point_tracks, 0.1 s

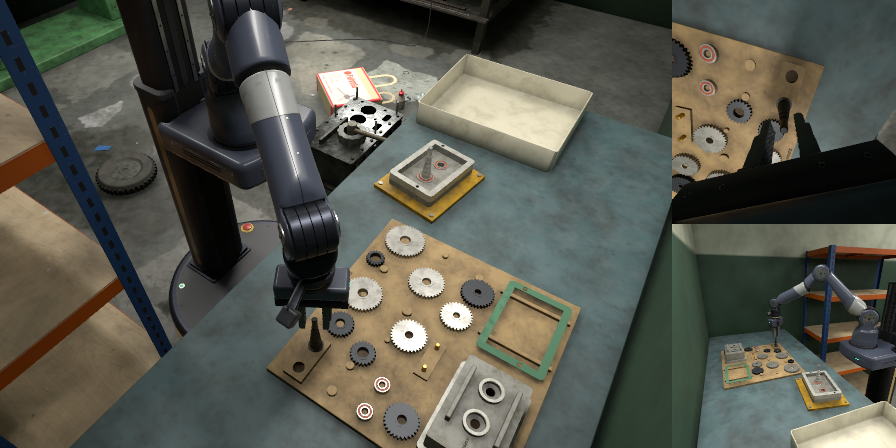R -36 160 813, 0 68 74, -100 -4 3, 28. Base. Camera 811, 0 -68 -73
0: (310.8, 276.1, 0.725)
1: (327.8, 320.1, 0.813)
2: (298.9, 318.7, 0.814)
base: (0.000, 0.000, 0.000)

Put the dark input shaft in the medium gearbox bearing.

0: (310.7, 278.0, 0.729)
1: (327.6, 321.5, 0.817)
2: (298.8, 320.2, 0.818)
